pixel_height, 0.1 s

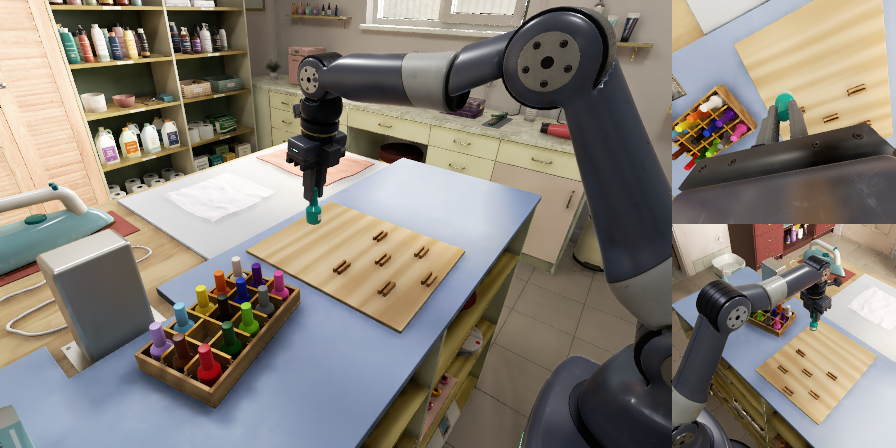R -38 323 668, -9 99 9, 69 0 73, 15. Base. Camera 492, 1 51 86, 100 -2 0

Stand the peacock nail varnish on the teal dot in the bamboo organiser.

R296201170500500500485 B500500500
